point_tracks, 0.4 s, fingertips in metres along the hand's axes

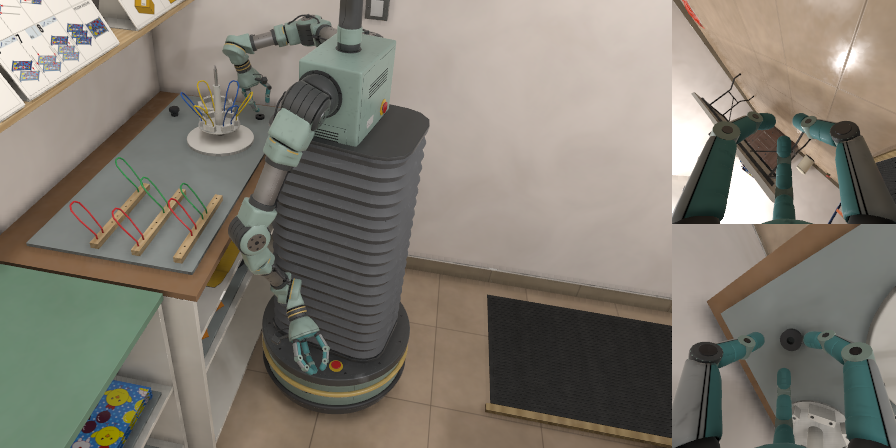R -297 -465 2166, 26 69 67, -89 44 -11, 52, tips 0 -34 146, 30 17 147, -29 17 147. L -60 417 1629, 33 91 -23, -23 32 92, 24, tips 0 20 147, 17 -10 147, -17 -10 147. Base. Camera 1781, 5 -80 -60
0: (246.3, 75.2, 2.085)
1: (266.2, 98.4, 2.170)
2: (249.3, 106.2, 2.162)
3 thumb: (0.000, -0.034, 0.146)
4 index: (0.030, 0.017, 0.147)
5 middle: (-0.029, 0.017, 0.147)
10: (301.1, 327.3, 1.657)
11: (312.8, 367.6, 1.649)
12: (315.7, 366.4, 1.609)
13 thumb: (0.000, 0.020, 0.147)
14 index: (0.017, -0.010, 0.147)
15 middle: (-0.017, -0.010, 0.147)
base: (0.000, 0.000, 0.000)

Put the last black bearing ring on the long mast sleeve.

0: (246.8, 76.4, 2.088)
1: (266.6, 99.6, 2.173)
2: (249.7, 107.3, 2.165)
5 middle: (-0.029, 0.017, 0.146)
10: (301.1, 327.3, 1.657)
11: (312.7, 367.6, 1.649)
12: (315.7, 366.4, 1.609)
13 thumb: (0.000, 0.020, 0.146)
15 middle: (-0.017, -0.010, 0.146)
